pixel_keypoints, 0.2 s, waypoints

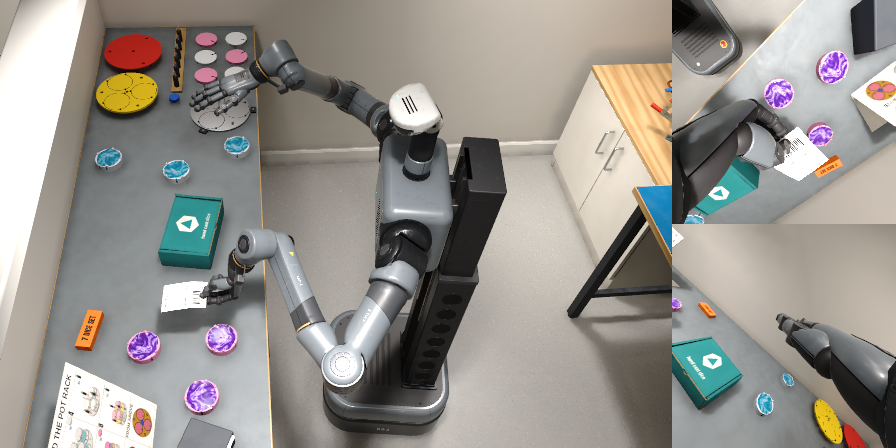R -303 -311 1757, -35 65 68, -89 1 -46, 30, tips 67 97 77, 33 140 100, 6 147 107, -21 138 103. L -334 173 1568, -94 26 21, -32 -60 -73, 0, tips 21 -52 117, 25 -64 125, 6 -62 125, -13 -40 67. Base. Camera 2408, 5 -62 -79

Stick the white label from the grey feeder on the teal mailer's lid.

R402282500398334499384332501t494505498i500502497m500505495r499506494 L410584500365598500368605500t501498498i500503499m500501500r500499500 B500500500
